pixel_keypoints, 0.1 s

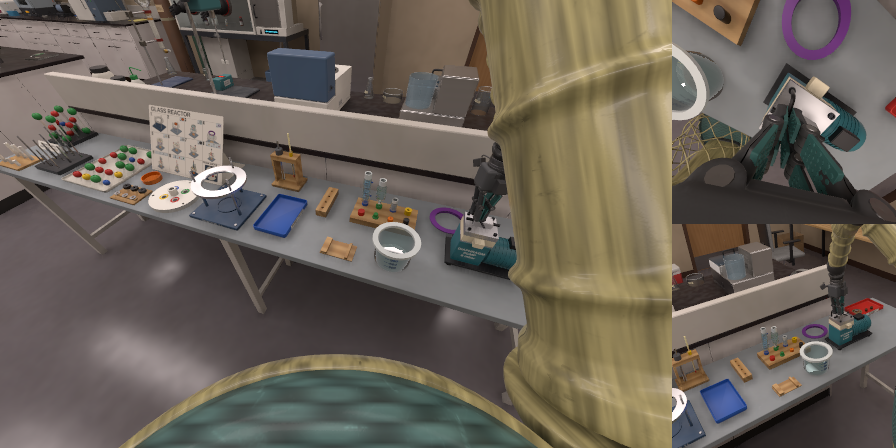R 419 -35 711, 0 75 66, 100 4 -5, 4. Base. Head 0 46. Camera 692, 0 -70 -72

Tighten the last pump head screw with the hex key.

R659428499639482499645481501 B500500500
